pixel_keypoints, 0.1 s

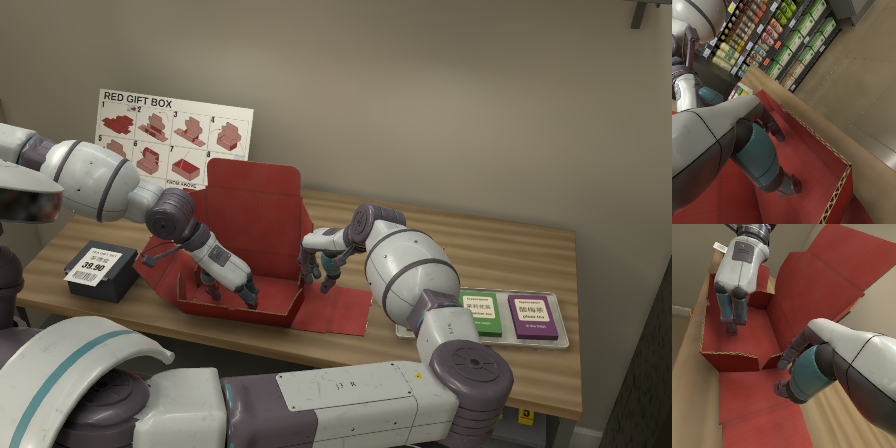R -39 123 1525, -11 77 63, -69 -52 51, 20, tips 21 38 153, 29 78 154, 3 80 155. L -215 169 1522, 10 65 76, -89 -27 35, 49, tips 22 -3 153, 22 -91 154, 9 -54 91. Base. Camera 1057, 2 -81 -59

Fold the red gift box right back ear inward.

R483531506485603501470587504t500500500i501502500m503498500 L391573510388613509417630508t500494500i499485501m500500499 B500500500
